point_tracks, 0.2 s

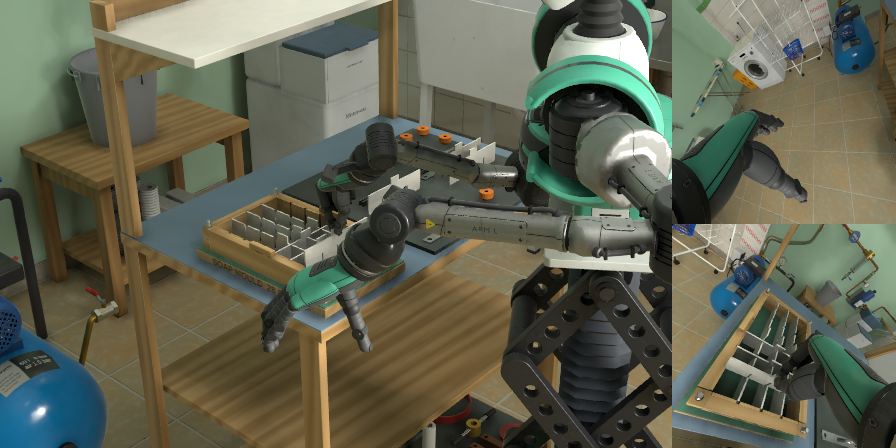R -2 5 1951, 1 87 49, -66 -37 66, 0, tips 15 38 124, 17 51 126, 7 45 65, -10 42 57, -22 41 52. L -21 147 1361, 3 88 47, 98 8 -20, 96, tips 15 12 123, 21 -106 124, 4 -106 125, -13 -107 122, -28 -104 102. Base. Camera 1833, -3 -88 -47
0: (333.2, 167.6, 1.892)
1: (337.2, 227.9, 1.945)
2: (330.1, 223.9, 1.958)
3: (0.015, 0.038, 0.124)
4: (0.017, 0.051, 0.126)
5: (0.007, 0.045, 0.065)
6: (-0.010, 0.042, 0.057)
7: (-0.022, 0.041, 0.052)
10: (315.7, 256.7, 1.305)
11: (363.2, 342.4, 1.349)
12: (275.4, 333.3, 1.373)
13: (0.015, 0.012, 0.123)
14: (0.021, -0.106, 0.124)
15: (0.004, -0.106, 0.125)
16: (-0.013, -0.107, 0.122)
17: (-0.028, -0.104, 0.102)
base: (0.000, 0.000, 0.000)

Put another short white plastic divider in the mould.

0: (333.9, 171.7, 1.896)
1: (337.8, 231.8, 1.949)
2: (330.5, 227.6, 1.962)
3: (0.017, 0.047, 0.122)
4: (0.018, 0.047, 0.123)
7: (-0.021, 0.041, 0.052)
10: (315.6, 256.7, 1.305)
11: (363.1, 342.5, 1.349)
12: (275.3, 333.3, 1.373)
